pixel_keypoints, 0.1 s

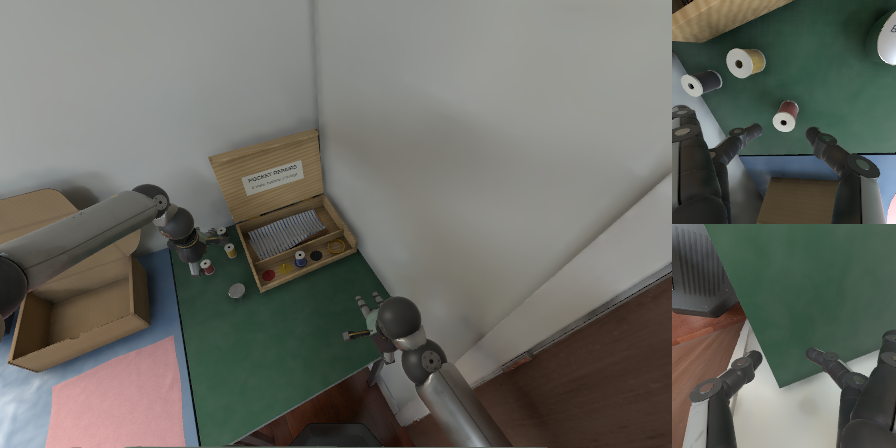R 106 283 710, -3 49 87, -25 -85 47, 50, tips 0 -35 145, 23 103 129, 0 33 146, -23 102 129. L -407 111 859, -14 49 86, 12 87 -47, 49, tips 0 34 144, 23 -99 132, 0 -33 146, -23 -102 129. Base. Head 0 49. Camera 791, 0 -65 -76

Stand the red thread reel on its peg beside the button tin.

R550654500544686502537647497t500500500i500500501m500500500r500500500 L356527500366571498369534503t500501500i500496496m500500500r500500500 E499500
